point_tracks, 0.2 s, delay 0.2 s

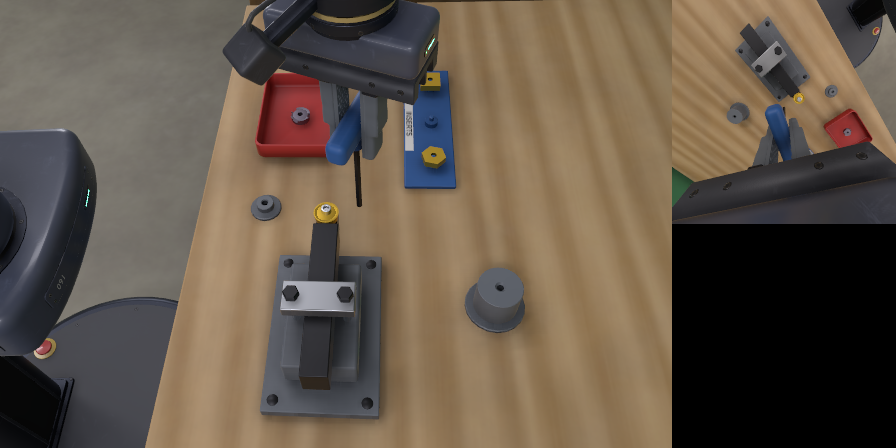R 17 -71 492, 6 58 81, -90 -31 30, 17. Base. Camera 559, -6 -57 -82
0: (348.7, 8.1, 0.395)
1: (376.3, 142.1, 0.487)
2: (334.8, 129.7, 0.498)
base: (0.000, 0.000, 0.000)

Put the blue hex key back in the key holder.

0: (413.3, 26.9, 0.385)
1: (411.3, 161.9, 0.477)
2: (403.3, 144.1, 0.488)
